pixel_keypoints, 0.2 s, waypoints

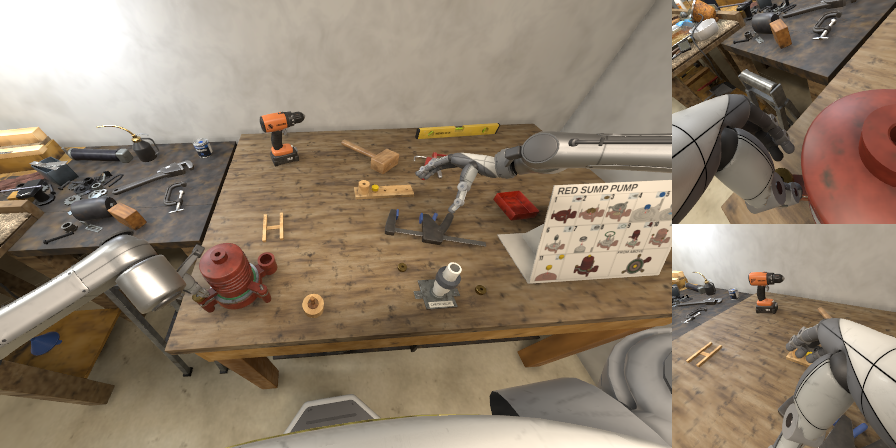R 257 -87 638, -59 65 48, -31 -73 61, 104, tips 8 -18 128, 25 121 130, 6 121 130, -12 122 126. L -364 171 642, 21 50 84, 91 21 -36, 35, tips 14 -23 134, 25 -74 136, 7 -74 136, -11 -43 71. Base. Camera 689, 0 -65 -76

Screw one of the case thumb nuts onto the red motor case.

R636395500611473499584427500t500500500i500500500m500500500 L319582483364607490352599482t501494500i500500500m500499500r500500500
